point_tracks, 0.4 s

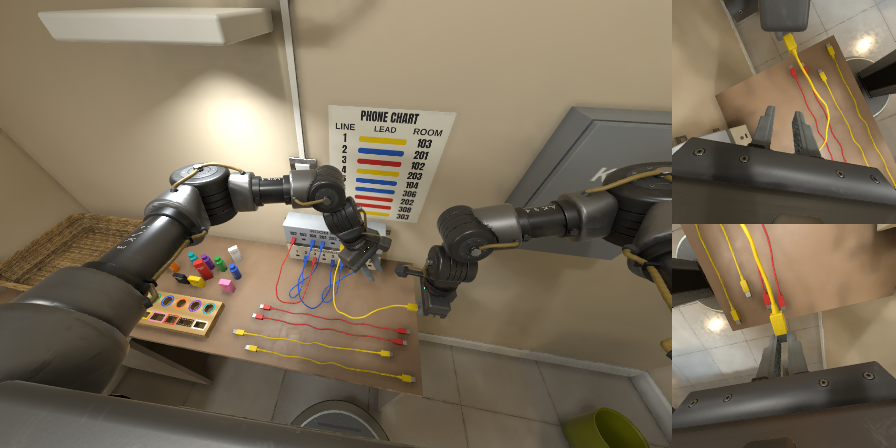R 233 225 601, 1 70 72, 17 -71 69, 10. L 106 134 619, 44 74 52, -70 64 -31, 25. Base. Camera 1573, 0 -70 -72
0: (435.9, 284.4, 0.515)
1: (422.3, 312.4, 0.590)
2: (421.2, 301.4, 0.611)
10: (356.5, 241.5, 0.557)
11: (368.0, 277.4, 0.612)
12: (378.5, 266.0, 0.626)
base: (0.000, 0.000, 0.000)

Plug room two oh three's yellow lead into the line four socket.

0: (436.0, 284.4, 0.515)
1: (422.2, 310.5, 0.594)
2: (421.4, 303.1, 0.608)
10: (363.0, 253.3, 0.540)
11: (383.9, 289.0, 0.581)
12: (390.3, 274.6, 0.603)
